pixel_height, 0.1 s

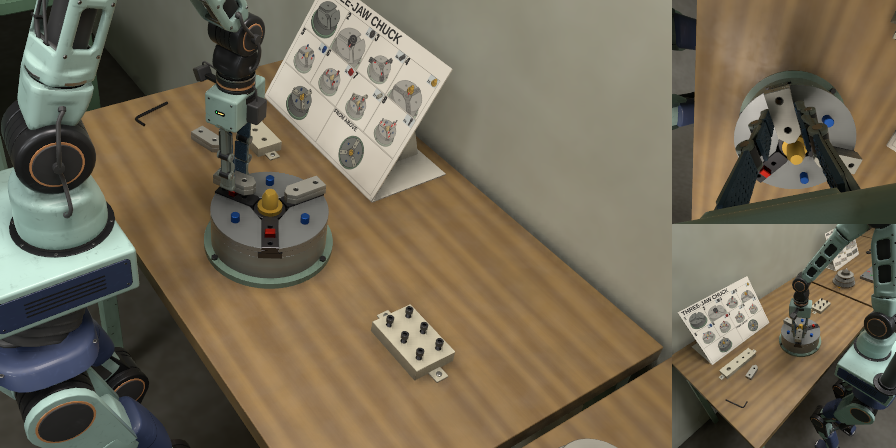R -105 916 1162, -1 100 0, 45 0 90, 32. Base. Camera 1049, 5 66 75, 100 -8 0

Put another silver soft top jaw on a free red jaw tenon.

R234173130500500500486 B500500500
